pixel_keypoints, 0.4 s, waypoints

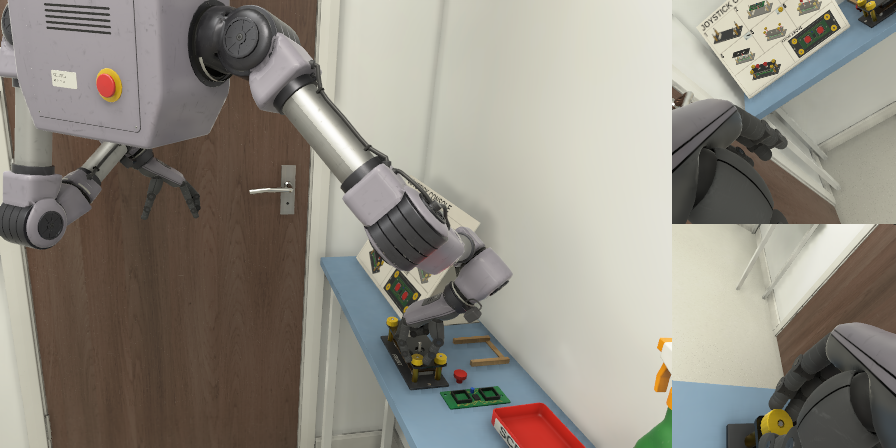R 163 262 1130, -6 94 34, -94 -17 29, 19, tips 16 30 124, 22 63 126, 5 64 126, -12 42 56, -28 40 51. L -400 -25 1379, -6 94 34, -94 7 -34, 96, tips 15 12 123, 26 -105 124, 5 -106 125, -16 -106 122, -40 -102 103. Base. Camera 1484, 6 -94 -34

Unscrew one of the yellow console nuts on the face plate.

R587615501590702493572688508t500496500i500503500m500504500r500500501l500499500 L333411500 B500500500
